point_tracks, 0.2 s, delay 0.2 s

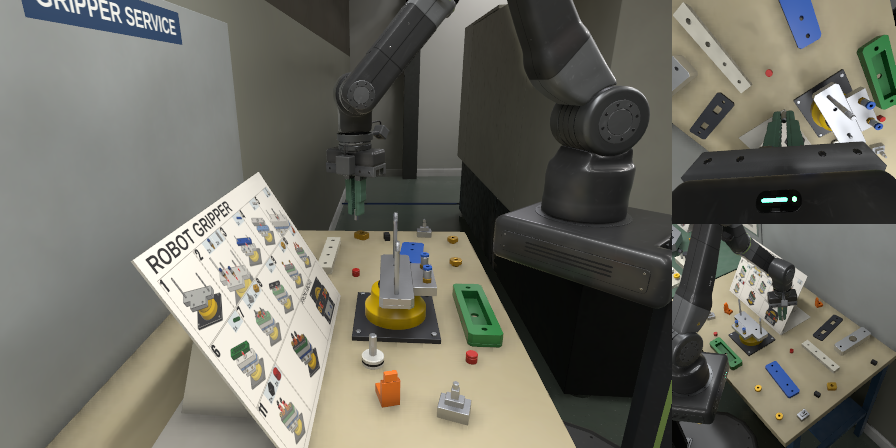R 41 -32 853, 3 95 32, 81 16 -56, 7. Base. Camera 1201, -3 -95 -32
0: (354.1, 148.2, 0.814)
1: (349.7, 206.5, 0.860)
2: (360.7, 208.4, 0.845)
base: (0.000, 0.000, 0.000)

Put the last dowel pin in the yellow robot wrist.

0: (383.4, 128.4, 0.738)
1: (378.3, 193.9, 0.781)
2: (388.3, 195.1, 0.771)
